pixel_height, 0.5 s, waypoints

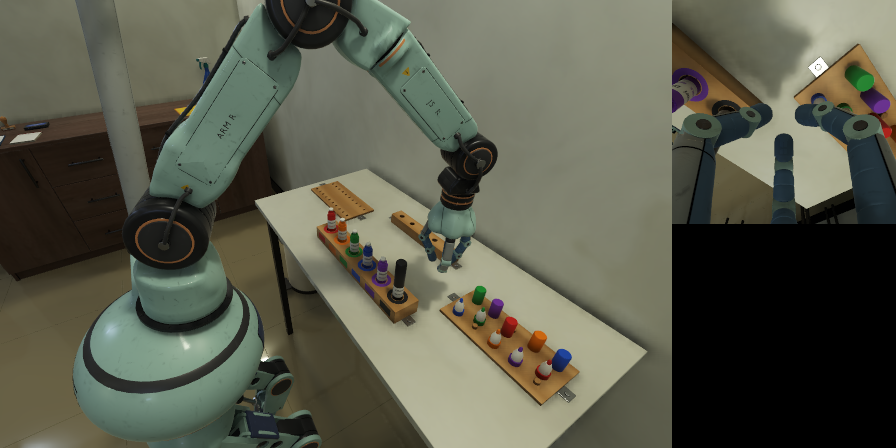R 222 479 532, -1 100 1, 73 1 -69, 24, tips 0 -20 146, 17 10 146, -17 10 146. Base. Camera 609, -1 58 82, 100 2 0

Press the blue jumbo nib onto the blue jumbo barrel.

R464287084500504499501t500501499i500500500m500500500 B500500500
